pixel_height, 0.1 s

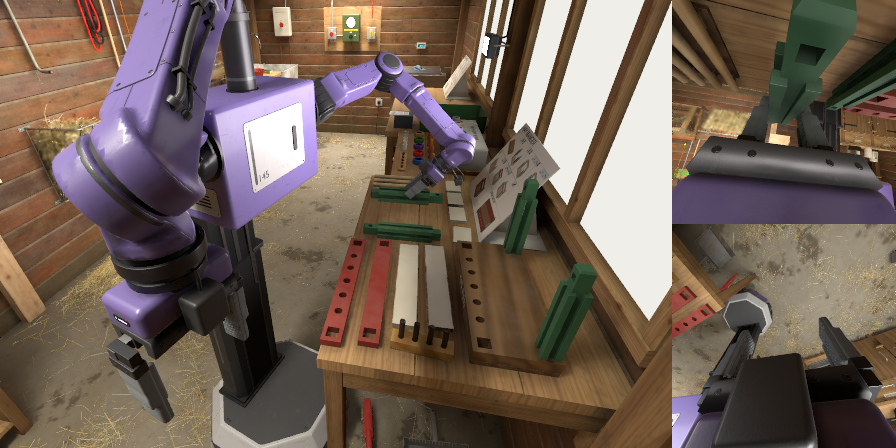R -144 310 232, 0 100 0, -48 0 -88, 94. L 242 538 1069, -66 74 14, -21 0 -98, 39. Base. Camera 638, -1 53 85, 100 2 0

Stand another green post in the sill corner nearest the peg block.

R200361328 L410190103500500498490 B500500500
